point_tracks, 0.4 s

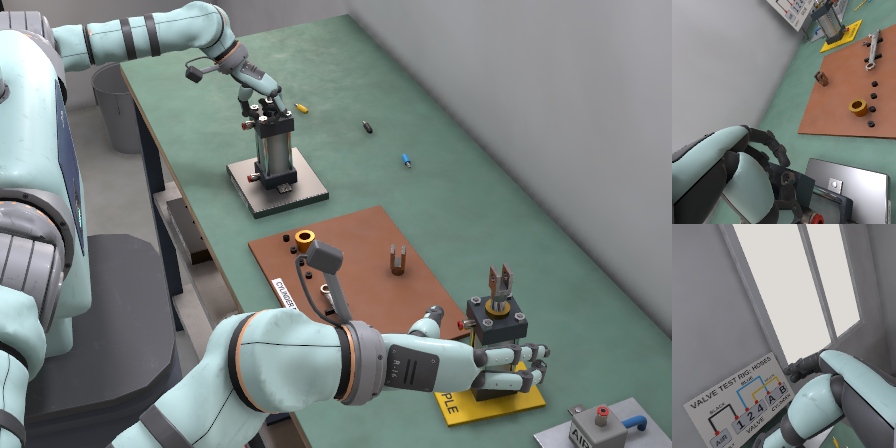R 127 95 799, 57 -16 80, 80 32 -50, 81, tips 13 -10 103, 18 89 104, 3 90 105. L -129 -184 1684, 3 78 62, -98 -10 17, 8, tips 11 -24 91, 20 -53 92, 6 -37 62. Base. Camera 1066, -3 -78 -62
0: (413.2, 375.9, 0.702)
1: (433.6, 312.5, 0.824)
2: (537.9, 357.5, 0.773)
3: (0.013, -0.010, 0.103)
4: (0.018, 0.089, 0.104)
5: (0.003, 0.090, 0.105)
10: (257.9, 61.3, 1.610)
11: (255.8, 120.2, 1.687)
12: (271.1, 121.4, 1.682)
13: (0.011, -0.024, 0.091)
14: (0.020, -0.053, 0.092)
15: (0.006, -0.037, 0.062)
base: (0.000, 0.000, 0.000)

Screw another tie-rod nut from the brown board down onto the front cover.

0: (413.4, 375.8, 0.702)
1: (433.7, 312.5, 0.824)
2: (538.0, 357.5, 0.773)
10: (258.0, 62.3, 1.611)
11: (255.3, 121.1, 1.688)
12: (271.7, 122.4, 1.683)
13: (0.014, -0.023, 0.091)
14: (0.015, -0.056, 0.092)
